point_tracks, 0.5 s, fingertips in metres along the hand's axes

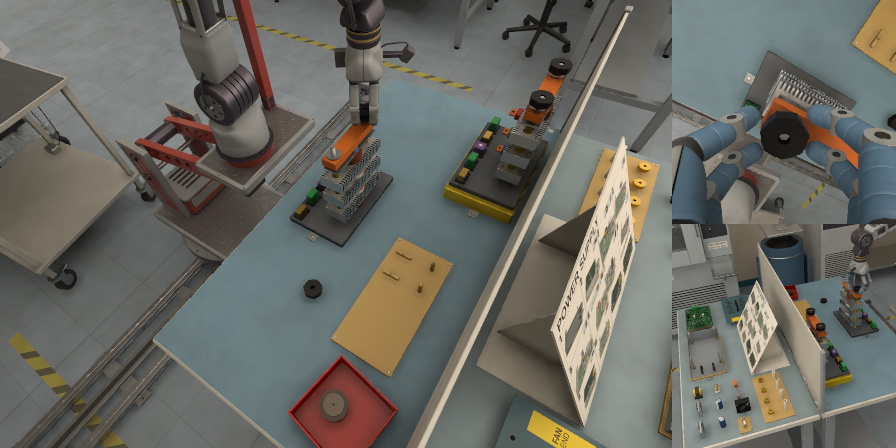R 61 -238 780, 8 57 82, -6 82 -57, 39, tips 18 -28 147, 18 28 147, -18 28 147, -18 -28 147. Camera 766, -8 -57 -82
0: (362.9, 55.1, 0.681)
1: (364.2, 100.0, 0.796)
2: (363.8, 118.4, 0.763)
3 thumb: (0.018, -0.028, 0.147)
4 index: (0.018, 0.028, 0.147)
5 middle: (-0.018, 0.028, 0.147)
6 ring: (-0.018, -0.028, 0.147)

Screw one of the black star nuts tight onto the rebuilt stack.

0: (362.8, 55.2, 0.682)
1: (350.7, 106.3, 0.788)
2: (377.6, 111.9, 0.771)
5 middle: (-0.018, 0.027, 0.147)
